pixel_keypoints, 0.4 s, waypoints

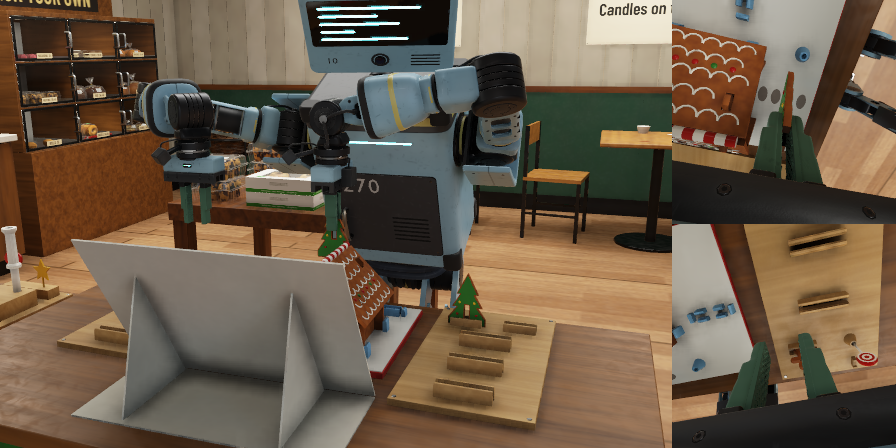R -276 -14 1367, 1 97 24, -94 -7 32, 28. L -5 0 1355, 2 97 24, 35 -23 91, 6. Base. Camera 515, -1 -97 -24

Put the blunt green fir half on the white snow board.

R318399536333486536313484536 L438431493443519491439523495 B500500500
